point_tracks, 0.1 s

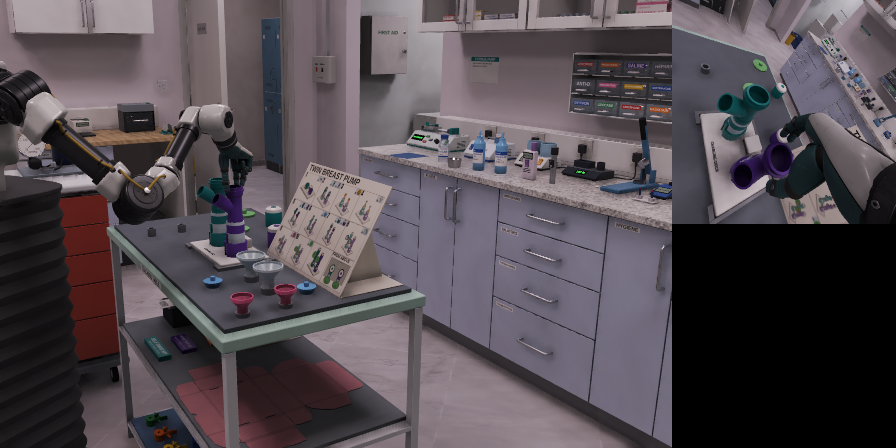R -289 -111 1892, 2 96 26, 28 -26 92, 68, tips 14 5 124, 24 88 125, 7 89 125, -10 41 59, -22 40 54. Base. Camera 613, 0 -97 -26
0: (229.5, 141.2, 1.861)
1: (225.3, 187.0, 1.852)
2: (238.6, 180.6, 1.933)
3: (0.014, 0.005, 0.124)
4: (0.024, 0.088, 0.125)
5: (0.007, 0.089, 0.125)
6: (-0.010, 0.041, 0.059)
7: (-0.022, 0.040, 0.054)
base: (0.000, 0.000, 0.000)

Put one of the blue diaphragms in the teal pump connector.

0: (229.7, 141.2, 1.861)
1: (225.5, 187.0, 1.851)
2: (238.8, 180.5, 1.933)
3: (0.015, 0.005, 0.124)
4: (0.024, 0.087, 0.125)
5: (0.007, 0.089, 0.126)
6: (-0.010, 0.041, 0.062)
7: (-0.021, 0.040, 0.057)
